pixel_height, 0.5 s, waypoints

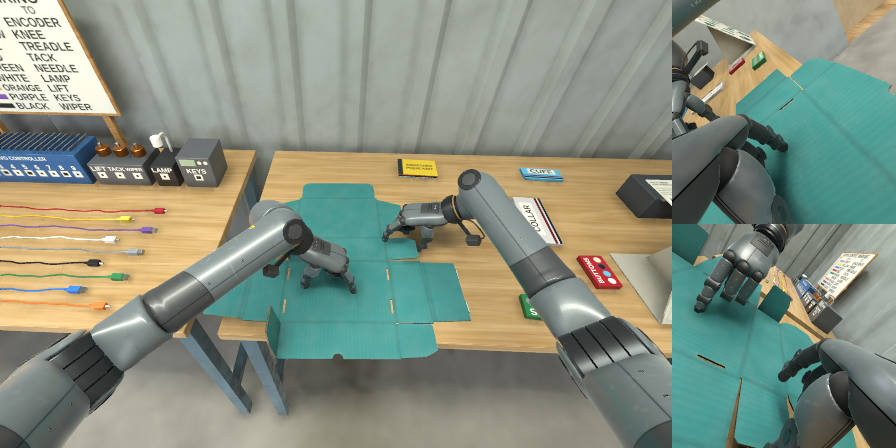R 169 598 522, -23 97 8, -93 -25 28, 51, tips 16 0 124, 27 90 125, 6 44 75, -13 40 67. L -13 611 400, 2 100 1, -100 2 2, 65, tips 17 10 122, 28 -99 125, 6 -44 75, -13 -40 67. Base. Head 0 46. Camera 627, 0 72 70, 100 0 0

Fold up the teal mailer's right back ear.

R405235045512500541494t501507500i500500500m500500500r500500500 L328285007500500501485t500498500i499509502m500499500r500500500 B500500500
